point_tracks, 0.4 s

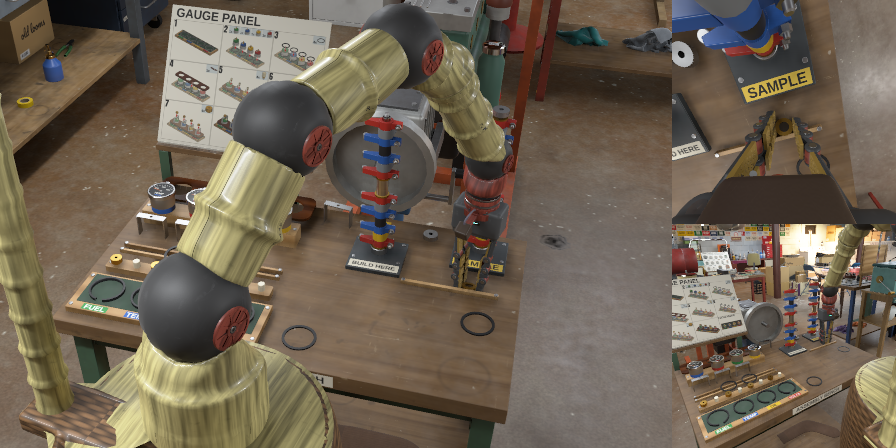R 261 106 1575, -2 81 59, 88 29 -38, 27. Camera 1806, 2 -81 -59
0: (476.9, 227.9, 1.505)
1: (458.3, 274.0, 1.584)
2: (481.1, 281.6, 1.567)

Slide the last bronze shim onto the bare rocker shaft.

0: (476.7, 223.7, 1.500)
1: (460.3, 270.9, 1.578)
2: (478.4, 277.0, 1.564)
